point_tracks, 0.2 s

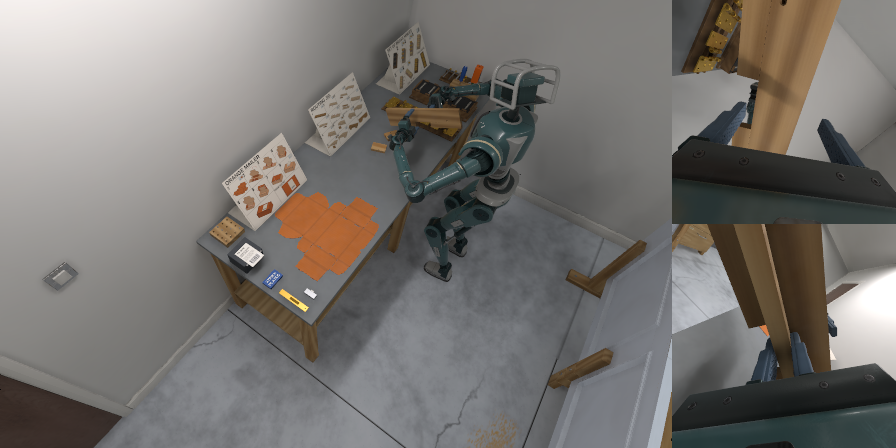R 498 -581 2056, -52 73 -45, -35 -66 -66, 19. L 410 -546 2014, 53 -70 48, -35 -70 -63, 98. Base. Camera 1614, 1 -57 -82
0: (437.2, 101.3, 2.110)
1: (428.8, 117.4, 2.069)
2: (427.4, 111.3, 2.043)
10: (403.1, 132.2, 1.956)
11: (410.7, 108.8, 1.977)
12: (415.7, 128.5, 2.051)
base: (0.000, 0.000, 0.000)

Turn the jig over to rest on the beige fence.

0: (437.3, 102.1, 2.106)
1: (428.8, 116.0, 2.054)
2: (428.0, 112.7, 2.042)
10: (403.1, 132.3, 1.955)
11: (410.7, 109.0, 1.977)
12: (415.7, 128.6, 2.051)
